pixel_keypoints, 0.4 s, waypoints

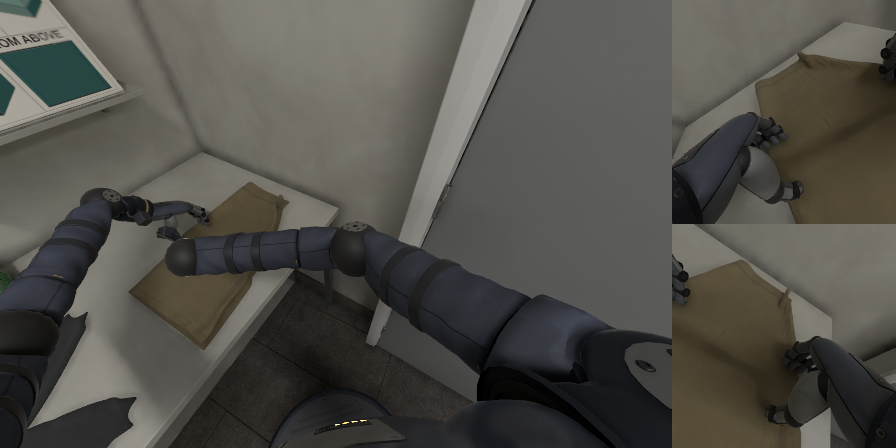R -255 97 662, -11 58 81, 49 -67 55, 63, tips 15 8 124, 21 86 125, 4 85 125, -13 86 122, -27 88 109. L -430 22 727, 14 68 72, -49 68 -55, 63, tips 15 -8 124, 21 -86 125, 4 -86 125, -12 -86 121, -27 -88 109. Base. Head -14 49. Camera 969, 0 -66 -75

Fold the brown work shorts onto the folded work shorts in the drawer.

R397517504t500500500i500500500m500500500r500500500l500500500 L335466505349523508369498501t500500500i500501500m500500500r500501500l500500500
